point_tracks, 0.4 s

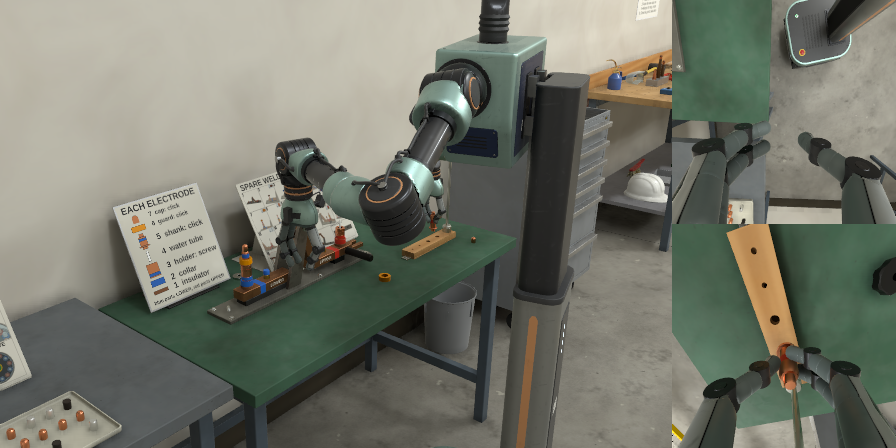R 328 -19 2394, 9 91 41, -60 -28 75, 9, tips 0 -12 145, 12 10 146, -12 18 147. L -74 80 1531, 3 93 37, 76 22 -61, 29, tips 0 24 145, 12 -22 146, -12 -22 146. Base. Camera 940, -1 -93 -36
0: (430.9, 184.4, 2.345)
1: (435.2, 218.6, 2.384)
2: (429.2, 216.2, 2.405)
3: (0.000, -0.012, 0.145)
4: (0.012, 0.010, 0.146)
5: (-0.012, 0.018, 0.147)
10: (298.3, 207.8, 1.486)
11: (309.2, 262.8, 1.516)
12: (292.6, 257.0, 1.546)
13: (0.000, 0.024, 0.145)
14: (0.012, -0.022, 0.146)
15: (-0.012, -0.022, 0.146)
base: (0.000, 0.000, 0.000)

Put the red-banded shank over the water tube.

0: (408.9, 176.7, 2.295)
1: (412.6, 211.1, 2.340)
2: (407.5, 209.9, 2.352)
3: (0.000, -0.002, 0.141)
4: (0.012, 0.004, 0.144)
5: (-0.012, 0.008, 0.144)
10: (297.9, 208.0, 1.486)
11: (308.9, 262.9, 1.516)
12: (292.3, 257.1, 1.546)
14: (0.012, -0.023, 0.146)
